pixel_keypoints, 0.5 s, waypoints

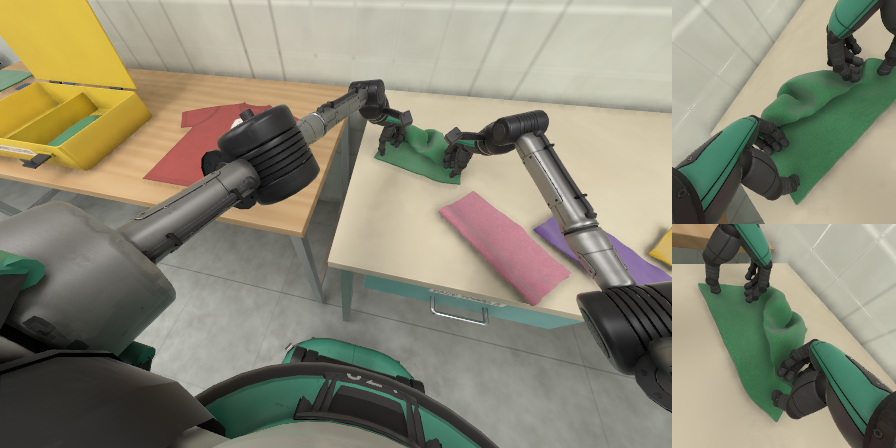R 320 -153 625, 4 55 84, -1 -84 55, 21, tips 15 29 124, 21 65 125, 4 65 125, -13 60 122, -28 62 109. L 164 -235 684, 5 54 84, -74 59 -33, 44, tips 15 -17 124, 21 -76 126, 4 -76 125, -13 -77 121, -28 -77 109. Base. Head 14 49. Camera 1265, -3 -55 -83

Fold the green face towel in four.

R632361506614421515612414496t504533487i499481494m500488497r500497500l500497500 L558331507547392511556381502t501492500i500513500m500510500r500509500l500511500 B500500500
